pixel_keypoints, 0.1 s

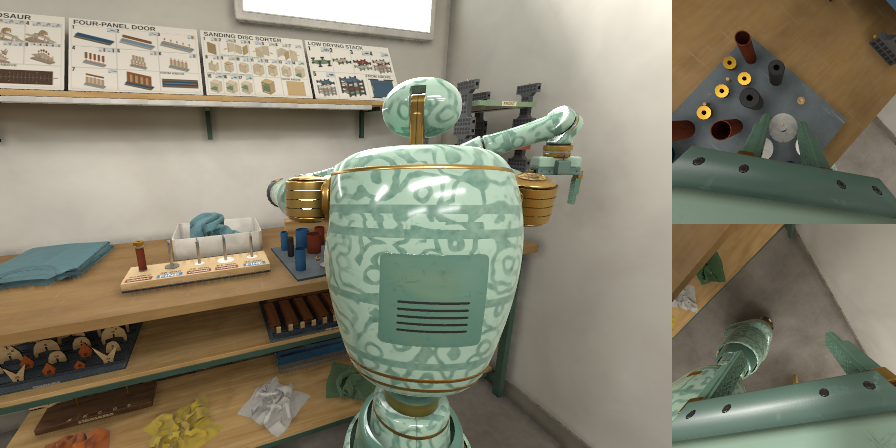R 612 -70 929, 1 97 26, 100 1 -7, 110. L 133 -33 1256, 26 78 57, 80 15 -58, 38. Base. Camera 445, -1 -97 -26

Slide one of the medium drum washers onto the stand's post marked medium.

R718399499687462500734462500 L511445477522485488511484476 B500500500
